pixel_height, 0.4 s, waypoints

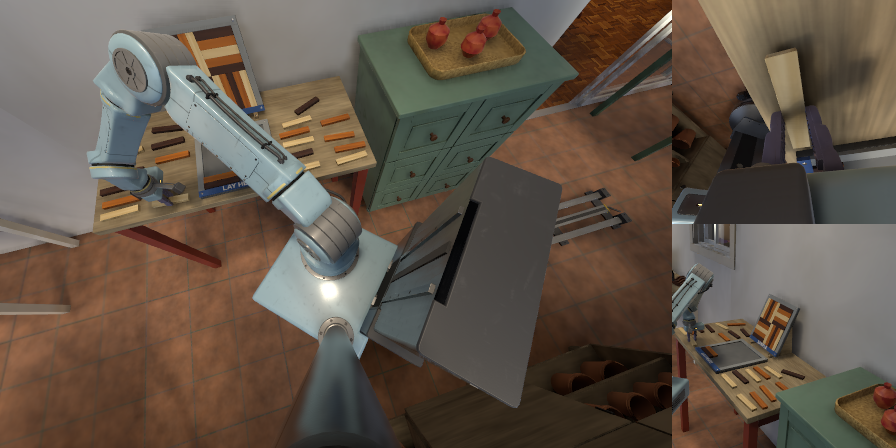R -552 659 338, 0 100 0, -23 0 97, 22. Camera 685, 0 93 37, 100 0 0

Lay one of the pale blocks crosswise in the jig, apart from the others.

R164199040500500500478
